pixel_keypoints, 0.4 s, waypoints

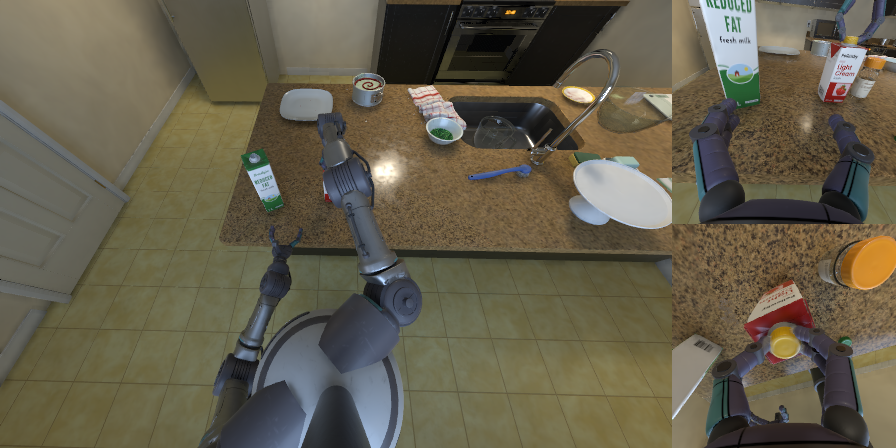R -16 -173 739, 0 50 87, 94 29 -17, 18, tips 0 -15 95, 8 13 96, -8 15 96. L -152 20 689, 5 -81 59, 100 4 -2, 76, tips 0 44 96, 8 -43 97, -8 -43 97. Camera 1605, 0 -50 -87

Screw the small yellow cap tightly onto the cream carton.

R494378507491420505498423508t500533476i500475486m500470482 L442562500466509500433507500t500500500i500500500m500500500
